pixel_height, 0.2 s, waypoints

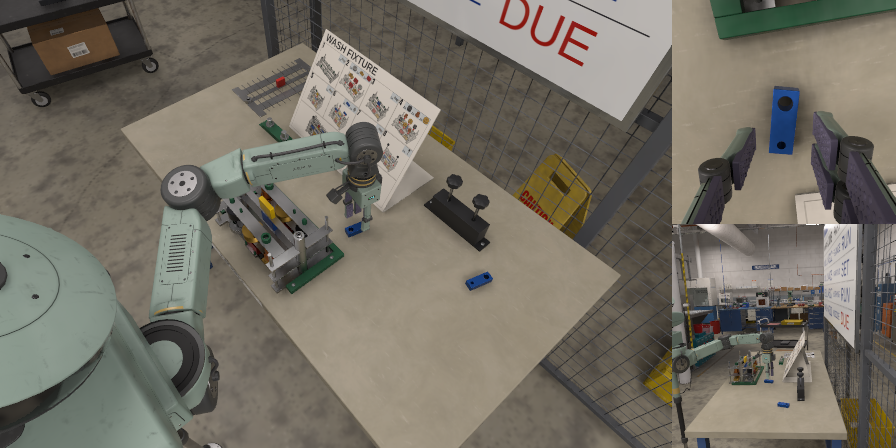R 55 903 670, 0 100 0, -51 0 86, 43. Base. Camera 958, 0 81 58, 100 0 0

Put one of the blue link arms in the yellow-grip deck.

R357222033500509500498 B500500500
